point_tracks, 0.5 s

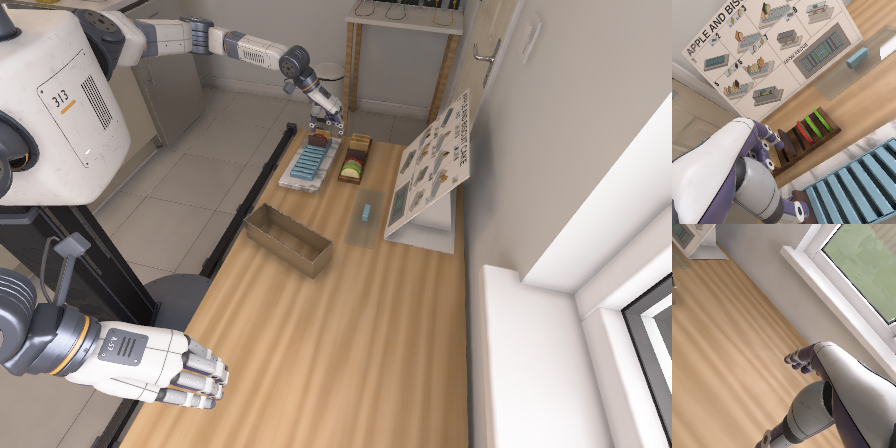R -215 201 460, -3 67 74, 100 -1 5, 96, tips 15 -12 123, 21 106 124, 4 106 125, -13 107 122, -28 104 102. L -28 -298 1098, -3 67 74, -96 -22 15, 50, tips 15 -3 124, 15 -91 125, 6 -43 74, -10 -41 65, -22 -39 59. Base. Camera 732, 3 -67 -74
0: (140.3, 334.0, 0.372)
1: (130.6, 373.8, 0.458)
2: (218.9, 371.4, 0.463)
3: (0.015, -0.012, 0.123)
4: (0.021, 0.106, 0.124)
5: (0.004, 0.106, 0.125)
6: (-0.013, 0.107, 0.122)
7: (-0.028, 0.104, 0.102)
10: (326.9, 94.5, 1.009)
11: (315.8, 128.1, 1.103)
12: (336.8, 131.9, 1.093)
13: (0.015, -0.003, 0.124)
14: (0.015, -0.091, 0.125)
15: (0.006, -0.043, 0.074)
16: (-0.010, -0.041, 0.065)
17: (-0.022, -0.039, 0.059)
base: (0.000, 0.000, 0.000)

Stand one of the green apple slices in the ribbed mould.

0: (140.5, 334.3, 0.372)
1: (130.7, 374.0, 0.458)
2: (219.0, 371.6, 0.463)
10: (352.3, 113.7, 0.979)
11: (338.9, 146.8, 1.072)
12: (360.8, 150.4, 1.063)
16: (-0.010, -0.041, 0.066)
17: (-0.021, -0.039, 0.060)
